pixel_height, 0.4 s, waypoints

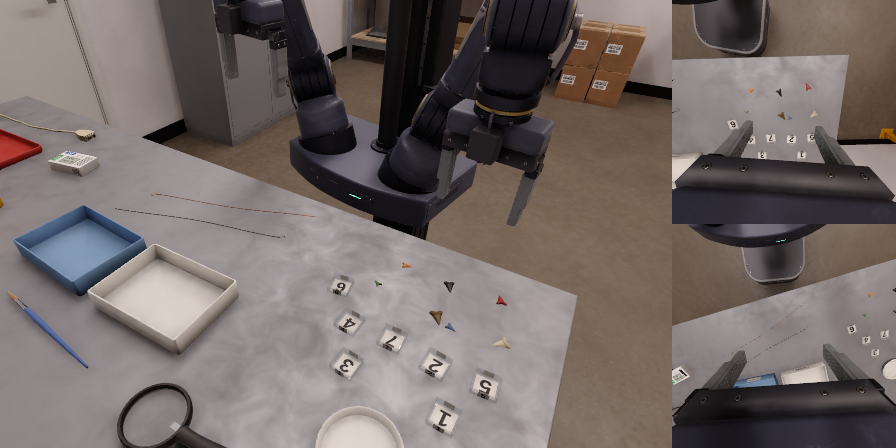R -129 233 691, 0 100 0, 75 0 -67, 110. L 193 311 461, 0 100 0, 79 0 -61, 88. Camera 501, 1 61 79, 100 -2 0

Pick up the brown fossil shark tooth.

R253079268500500500500 L444271079499445500446
